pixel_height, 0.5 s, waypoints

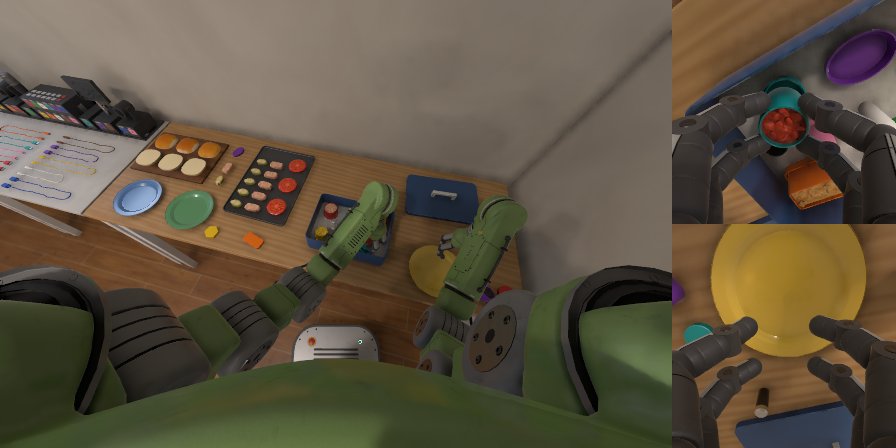R 385 696 278, 0 100 0, -90 0 44, 38, tips 19 -27 146, 18 27 146, -18 27 147, -18 -27 146. L 113 723 343, 0 100 -1, -69 1 73, 19, tips 19 17 146, 18 -17 146, -18 -18 146, -18 18 146. Base. Head 0 60. Camera 820, 0 87 49, 100 0 0

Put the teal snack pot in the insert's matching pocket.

R452254124500500500501t500500500i500500500m500500500r500500500 L366242074500500500499t500501500i500499500m500499500r500501500 B500500500
